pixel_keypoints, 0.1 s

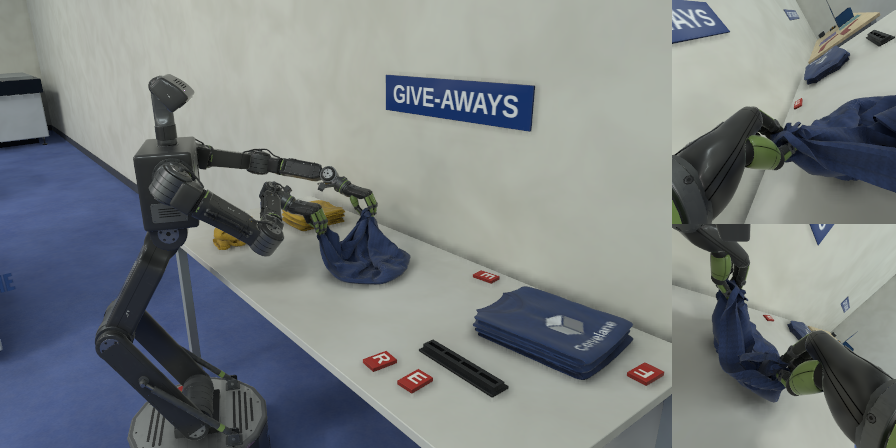R -53 21 1947, 43 88 20, 86 -34 -37, 0, tips 16 46 122, 21 57 126, 2 53 125, -12 48 122, -28 50 110. L 121 -29 2070, 38 92 8, -76 26 60, 0, tips 28 -46 122, 21 -63 127, 4 -55 125, -13 -50 121, -27 -53 109. Base. Camera 828, -3 -94 -34

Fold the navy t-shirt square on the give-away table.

R467469510479514510484511510t506536476i498472486m503489493r500500500l500500500 L517448510526493510530491510t494465477i498531486m500511494r500500500l500500500 B500500500
